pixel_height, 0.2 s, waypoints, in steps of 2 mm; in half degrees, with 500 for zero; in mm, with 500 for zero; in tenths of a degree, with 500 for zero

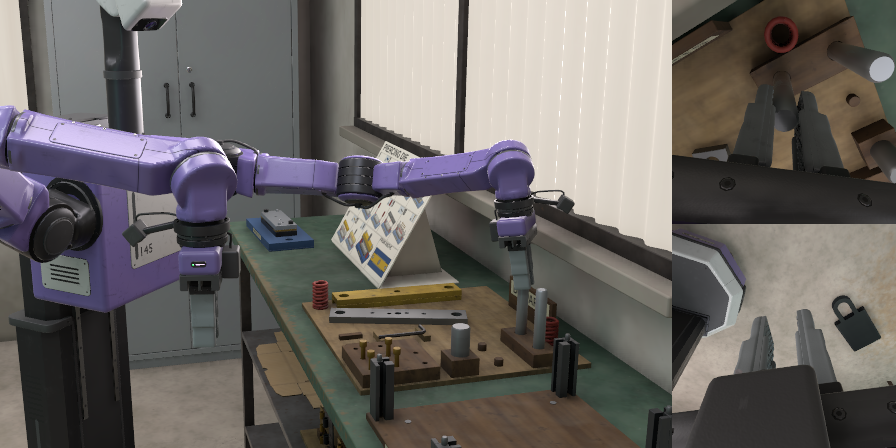R -170 416 1055, -1 100 0, 4 0 -100, 22. L 336 489 1489, 15 99 -7, -40 0 -92, 19. Base. Camera 1404, 0 25 97, 100 0 0

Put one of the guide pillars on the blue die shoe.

R204332494500500500500 L522263473500500499481 B500500500
